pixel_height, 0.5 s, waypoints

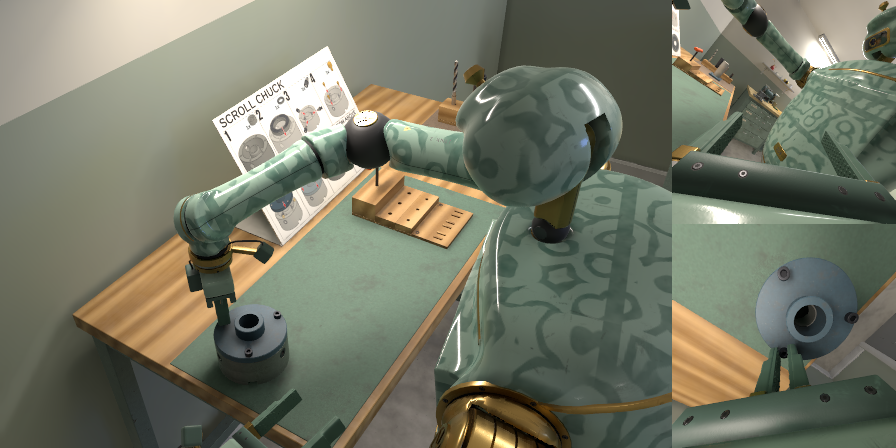R -214 812 789, 0 100 0, 29 0 -96, 12. L -49 723 520, 73 -21 65, 51 -47 -72, 110. Base. Camera 897, -1 62 79, 100 2 0

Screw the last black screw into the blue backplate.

R222313085500629500488 L310412175 B500500500
